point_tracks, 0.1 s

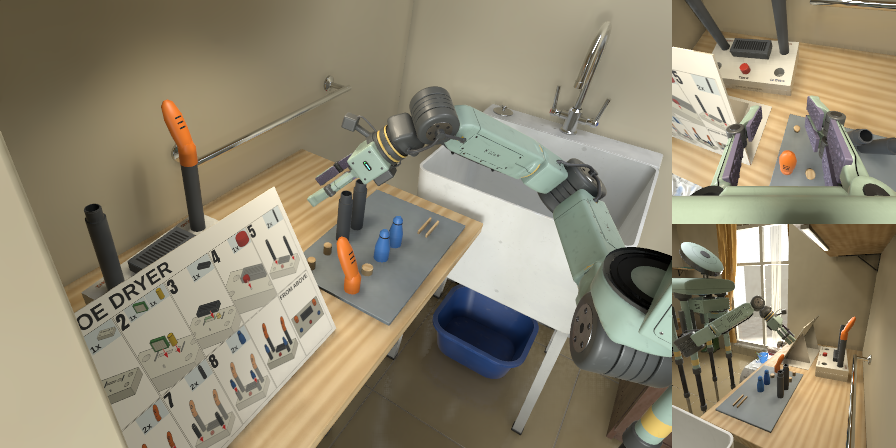R -23 -63 879, -73 44 52, 30 -48 82, 56. Base. Camera 1514, 6 -79 -61
0: (372.1, 155.7, 0.816)
1: (315.5, 197.9, 0.848)
2: (328.8, 180.6, 0.910)
base: (0.000, 0.000, 0.000)

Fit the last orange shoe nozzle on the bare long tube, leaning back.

0: (393.5, 178.1, 0.834)
1: (337.7, 219.8, 0.863)
2: (348.3, 201.4, 0.927)
